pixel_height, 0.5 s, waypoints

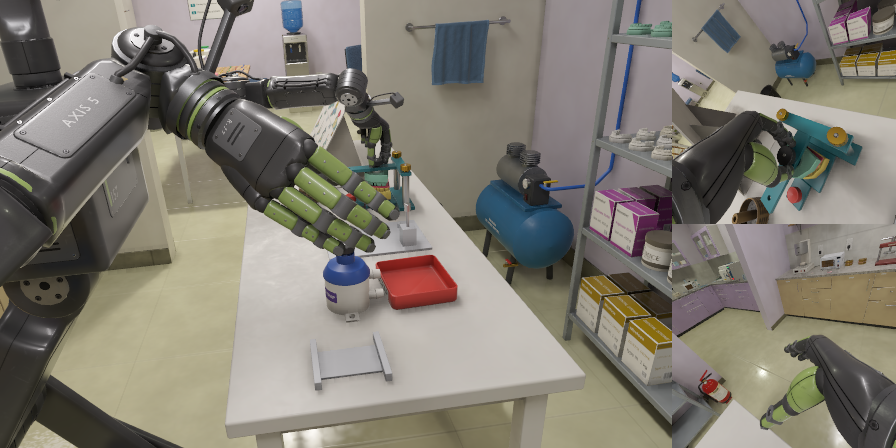R 7 168 444, 70 66 28, 36 0 -93, 96, tips 15 -12 123, 21 106 124, 4 106 125, -13 107 122, -28 104 102. L 84 377 1231, -1 100 1, -47 0 -88, 25, tips 8 -25 125, 29 -60 126, 13 -69 126, -9 -39 66, -21 -39 59. Base. Camera 497, -2 41 91, 100 6 0

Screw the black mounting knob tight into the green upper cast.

R354193328t500500500i500500500r500500500 L377158120500499501506t514500499i491489500m485501499r500500500l500500499 B500500500
